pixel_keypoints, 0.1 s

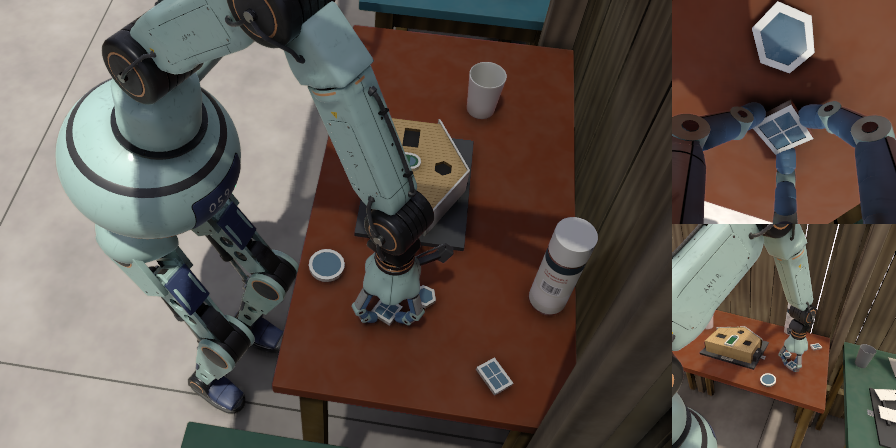R 86 139 1298, 0 57 82, -12 81 -57, 35, tips 0 -26 146, 19 11 145, -24 16 146. Base. Camera 1968, 0 -57 -82

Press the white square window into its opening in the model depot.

R556562495552605492551636498t500512496i491495496m514488494 B500500500
